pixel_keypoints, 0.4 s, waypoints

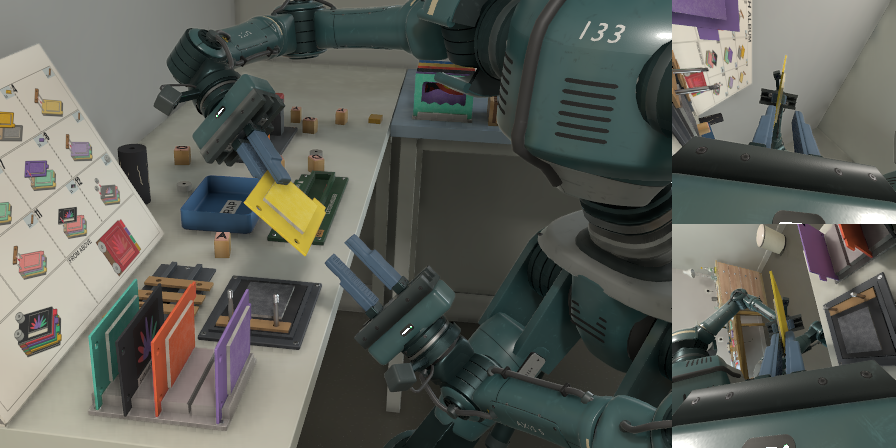R -72 -53 930, 51 77 -39, -65 64 41, 7. L 12 36 901, -70 -71 5, 65 -66 -37, 24. Base. Camera 517, 2 -91 -42

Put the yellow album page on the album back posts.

R392325500447419499431446501 L540615503478488506459516502 B500500500
